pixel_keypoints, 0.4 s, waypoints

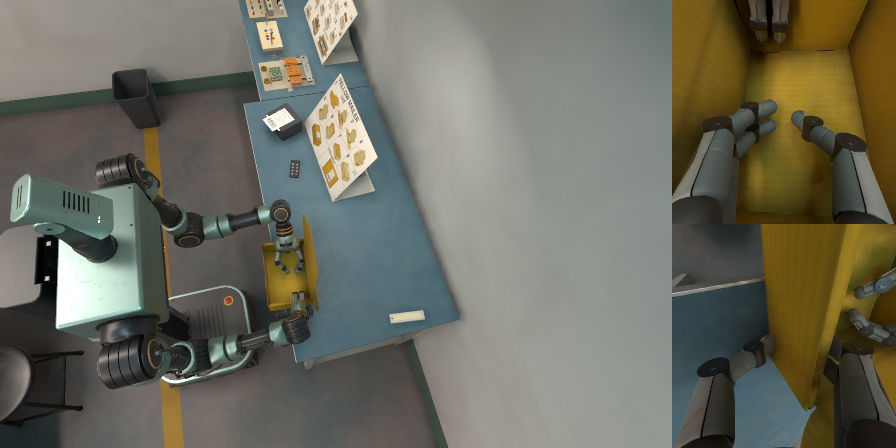R -125 286 1337, -3 -11 99, -16 -98 -11, 18, tips 0 -16 143, 12 20 145, -12 19 145. L -166 171 1388, 11 92 37, -99 14 -5, 15, tips 0 17 146, 12 -15 147, -12 -16 147. Base. Camera 2167, 8 -41 -91

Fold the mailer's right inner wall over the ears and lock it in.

R464644499466621497464614495t500519492i500486495m500482493 L450524504449569504461565504t500499500i500500500m500489504 B500500500
